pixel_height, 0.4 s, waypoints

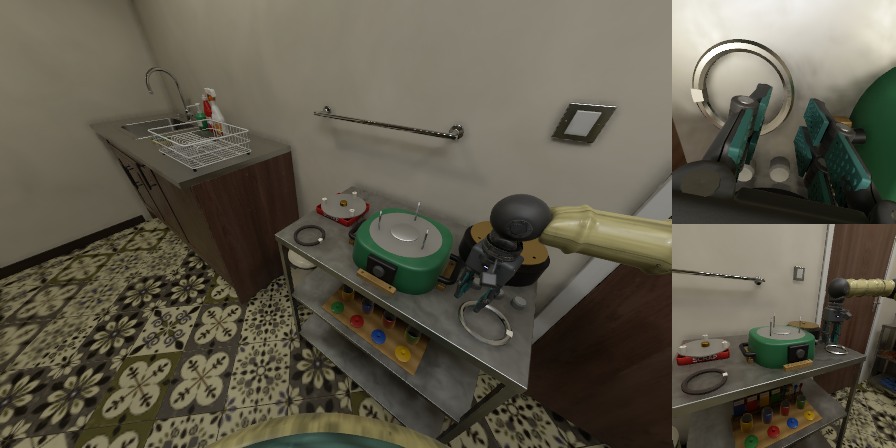R 334 467 335, 0 100 0, -57 0 82, 35. Camera 529, 0 60 80, 100 0 0

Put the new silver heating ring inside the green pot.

R467302024500498500500
